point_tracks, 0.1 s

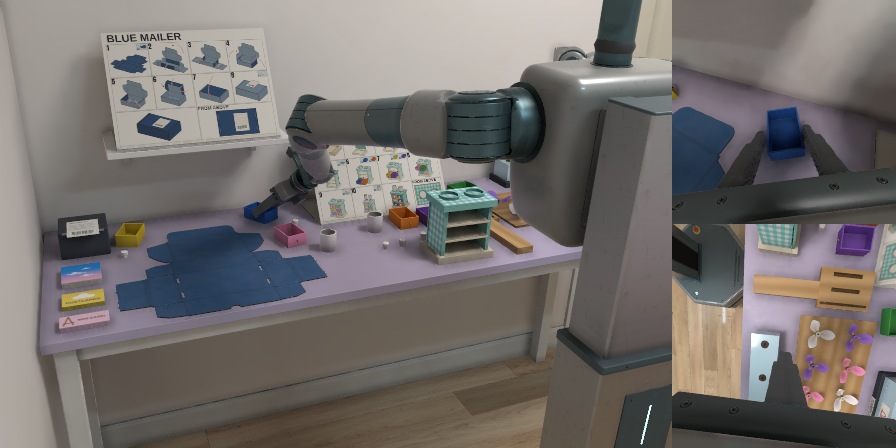R 604 -180 1817, -2 92 39, -31 -38 87, 0. L -205 -44 1940, -62 40 67, 60 -31 74, 63. Base. Camera 762, 1 -92 -39
0: (562.9, 113.9, 1.769)
1: (558.5, 158.2, 1.808)
2: (554.1, 156.1, 1.825)
10: (288.4, 190.1, 1.859)
11: (274.3, 203.8, 1.970)
12: (254.9, 212.2, 1.909)
base: (0.000, 0.000, 0.000)

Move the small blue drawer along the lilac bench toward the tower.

10: (288.1, 190.3, 1.860)
11: (274.0, 204.1, 1.972)
12: (254.6, 212.5, 1.910)
